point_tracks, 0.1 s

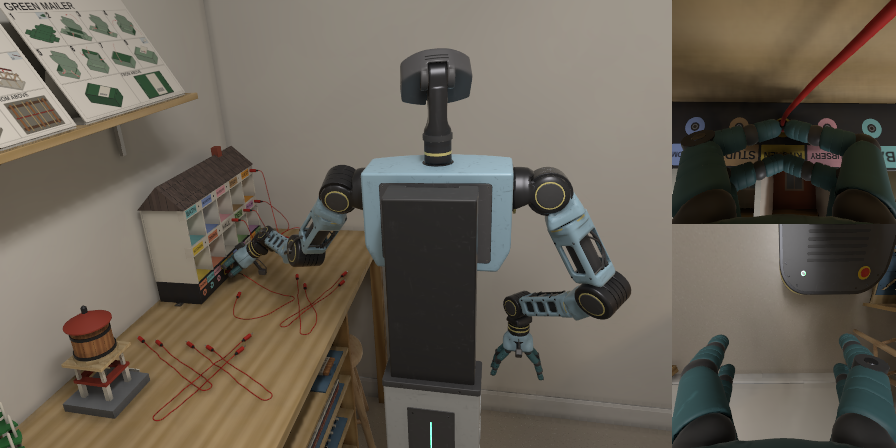R 534 431 1592, 8 93 36, -96 -2 28, 112, tips 19 -66 131, 19 66 131, -19 66 131, -19 -66 131. L -383 159 1888, -75 50 44, -27 37 -89, 2, tips 19 8 108, 19 -10 109, -19 -5 107, -19 4 107. Base. Camera 1681, -8 -93 -36
0: (517.2, 334.2, 1.549)
1: (539.3, 371.1, 1.574)
2: (492.4, 366.6, 1.611)
3: (0.019, -0.066, 0.131)
4: (0.019, 0.066, 0.131)
5: (-0.019, 0.066, 0.131)
6: (-0.019, -0.066, 0.131)
10: (248.8, 252.1, 1.835)
11: (224.3, 269.8, 1.879)
12: (227.1, 267.0, 1.898)
13: (0.019, 0.008, 0.108)
14: (0.019, -0.010, 0.109)
15: (-0.019, -0.005, 0.107)
16: (-0.019, 0.004, 0.107)
base: (0.000, 0.000, 0.000)

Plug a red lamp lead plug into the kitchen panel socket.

0: (517.0, 334.1, 1.549)
1: (539.1, 371.0, 1.574)
2: (492.2, 366.5, 1.611)
10: (246.3, 252.5, 1.838)
11: (221.9, 270.0, 1.882)
12: (224.5, 267.4, 1.900)
13: (0.019, -0.008, 0.093)
14: (0.019, 0.013, 0.084)
15: (-0.019, 0.014, 0.086)
16: (-0.019, -0.014, 0.086)
